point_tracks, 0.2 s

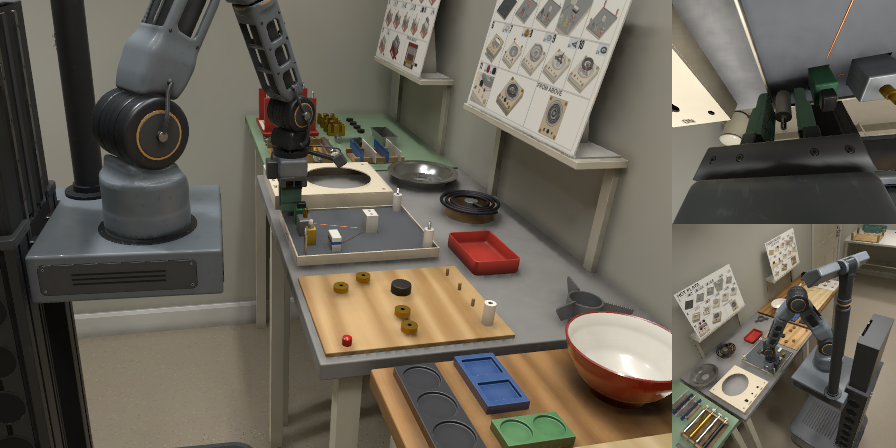R -95 -44 1238, -4 92 40, 23 40 -89, 27. Base. Camera 501, 5 -92 -40
0: (289.5, 145.0, 1.190)
1: (286.9, 197.5, 1.258)
2: (290.5, 205.8, 1.217)
base: (0.000, 0.000, 0.000)

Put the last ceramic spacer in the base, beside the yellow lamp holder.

0: (289.7, 132.1, 1.180)
1: (287.1, 185.8, 1.248)
2: (290.7, 193.7, 1.207)
base: (0.000, 0.000, 0.001)
